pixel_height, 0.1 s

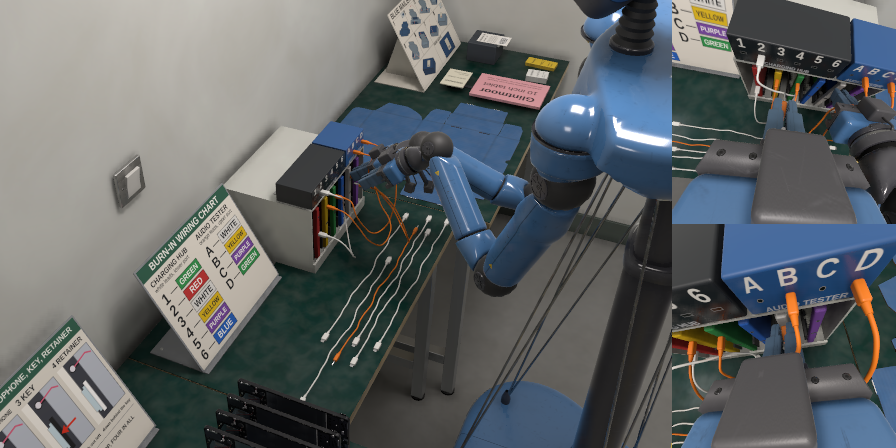R 49 1227 1781, -73 60 33, 41 0 91, 8. L 68 1143 1624, -70 64 32, 41 0 91, 8. Base. Camera 1395, 0 62 79, 100 1 0

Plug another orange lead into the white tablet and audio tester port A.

R356172169500500501515 L365181251500500500492 B500500500
